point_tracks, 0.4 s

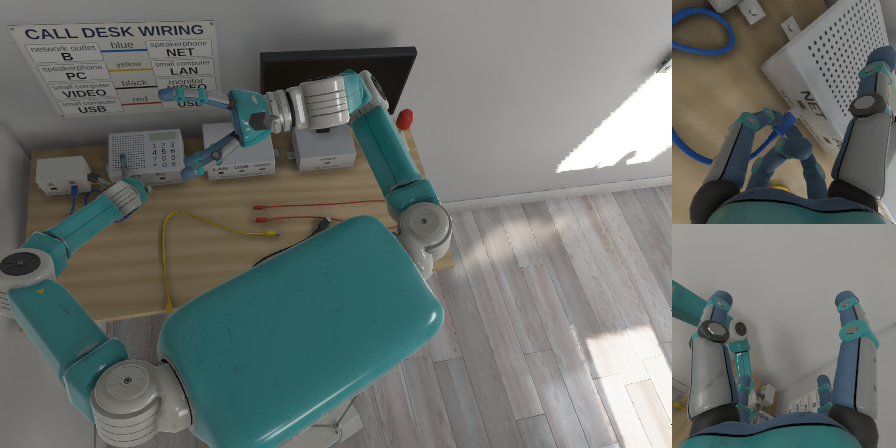R -220 -132 666, -95 24 -20, -30 -86 42, 126, tips 0 -73 123, 72 0 123, 0 72 123, -72 0 123. L -535 -88 1254, -25 -16 96, -23 -95 -22, 63, tips 0 94 111, 11 0 122, 0 17 79, -11 0 122. Base. Camera 1196, 15 -44 -89
0: (262.6, 113.7, 0.689)
1: (188.0, 171.8, 0.635)
2: (171.4, 91.6, 0.696)
3: (0.000, -0.073, 0.123)
4: (0.072, 0.000, 0.123)
5: (0.000, 0.072, 0.123)
6: (-0.072, 0.000, 0.123)
10: (126.2, 195.0, 1.140)
11: (129.1, 175.0, 1.245)
12: (139.3, 205.0, 1.264)
13: (0.000, 0.094, 0.111)
14: (0.011, 0.000, 0.122)
15: (0.000, 0.017, 0.079)
16: (-0.011, 0.000, 0.122)
base: (0.000, 0.000, 0.000)

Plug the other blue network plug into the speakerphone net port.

0: (262.7, 113.6, 0.689)
1: (188.2, 171.6, 0.635)
2: (171.6, 91.5, 0.697)
10: (128.0, 192.8, 1.145)
11: (129.7, 173.3, 1.249)
12: (140.1, 203.1, 1.268)
14: (-0.007, 0.000, 0.112)
16: (0.007, 0.000, 0.111)
